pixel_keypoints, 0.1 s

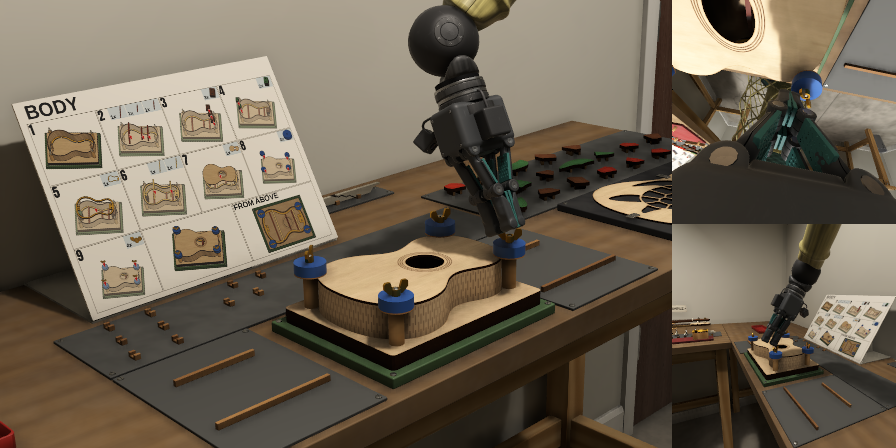R 202 -6 1292, 30 95 -8, 83 -22 52, 0. Base. Camera 1437, -4 -94 -33

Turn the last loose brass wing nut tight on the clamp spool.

R632347512657488512669482512
